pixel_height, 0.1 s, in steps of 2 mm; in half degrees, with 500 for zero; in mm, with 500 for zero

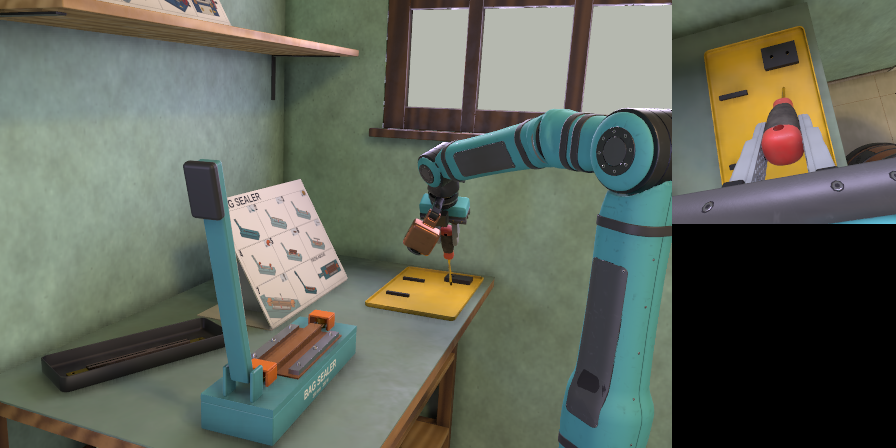R 286 350 1512, 20 86 46, 92 0 -40, 31. Camera 1305, 1 21 98, 100 -3 0

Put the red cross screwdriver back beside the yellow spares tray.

R446239476500500500491
